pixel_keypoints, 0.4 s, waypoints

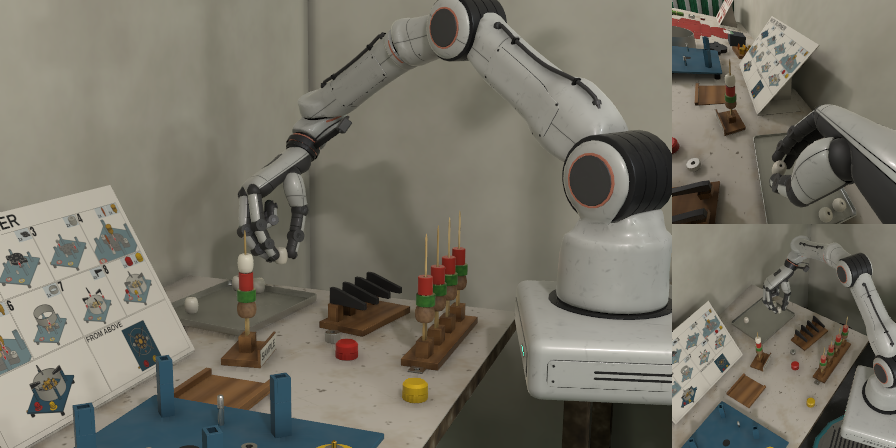R -101 46 1690, 14 99 -9, -90 9 -42, 17, tips 21 47 177, 34 84 178, 9 85 178, -14 58 87, -30 57 79. Base. Camera 522, 0 -98 -21

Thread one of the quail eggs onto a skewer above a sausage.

R461404454480503455469506456t500504500i500498499m500498499r500500500l501500500 B500500500
